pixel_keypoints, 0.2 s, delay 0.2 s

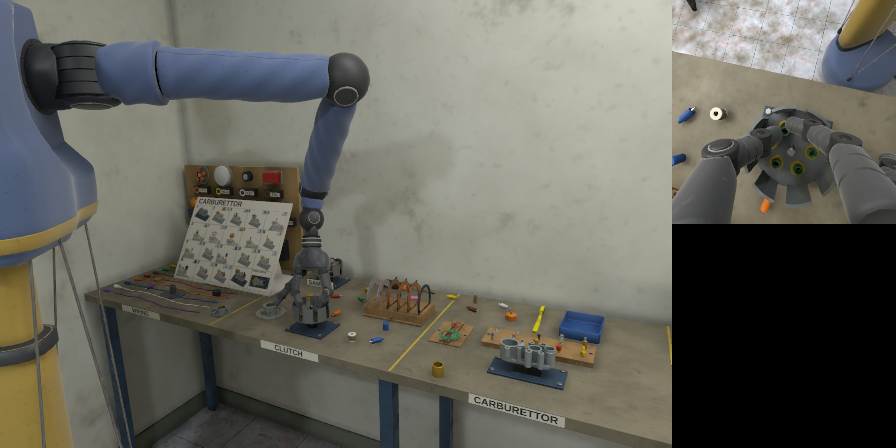R -70 247 1437, 1 99 -11, -93 5 37, 60, tips 0 -14 177, 15 11 178, -15 126 155. Base. Camera 632, -4 -97 -22

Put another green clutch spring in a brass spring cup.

R475563500486624502465624499t500509496i500487495m500500500 B500500500
